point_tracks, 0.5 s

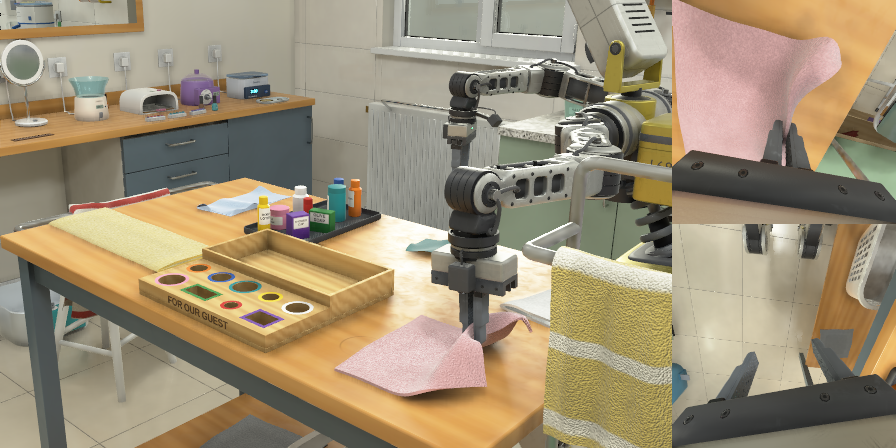R 307 -134 1951, -1 95 30, -38 28 -88, 75. L 196 156 1119, 5 96 26, 79 12 -60, 7. Base. Camera 553, 1 -95 -31
0: (461.9, 120.7, 1.914)
1: (463.4, 164.7, 1.993)
2: (454.3, 173.0, 1.909)
10: (472.7, 252.0, 1.088)
11: (481.7, 334.6, 1.111)
12: (464.9, 330.8, 1.127)
base: (0.000, 0.000, 0.000)

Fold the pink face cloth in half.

0: (461.9, 120.7, 1.914)
1: (463.3, 164.7, 1.993)
2: (454.3, 173.0, 1.909)
10: (447.8, 223.7, 1.101)
11: (463.8, 306.1, 1.118)
12: (447.1, 304.2, 1.135)
